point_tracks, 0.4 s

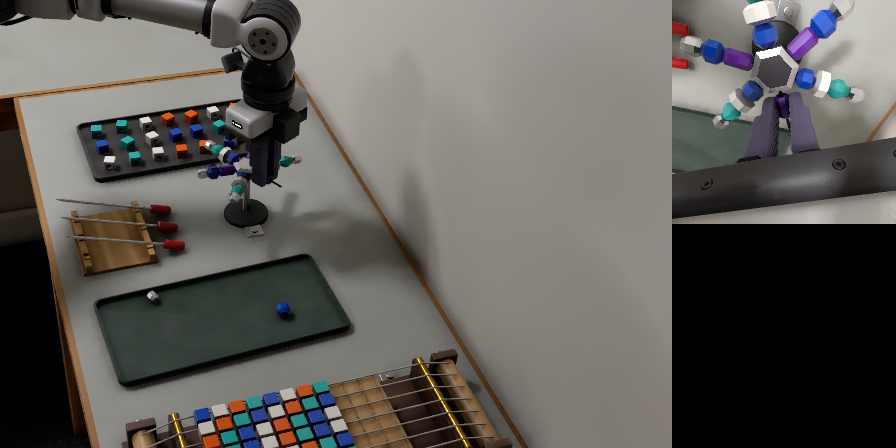R -97 -70 1391, -7 77 64, 64 -46 62, 12. Base. Camera 930, 7 -77 -64
0: (266.6, 98.0, 1.315)
1: (255.9, 176.9, 1.382)
2: (271.8, 167.0, 1.401)
base: (0.000, 0.000, 0.000)

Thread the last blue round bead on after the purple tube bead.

0: (267.0, 98.0, 1.315)
1: (252.3, 179.3, 1.377)
2: (275.6, 164.8, 1.406)
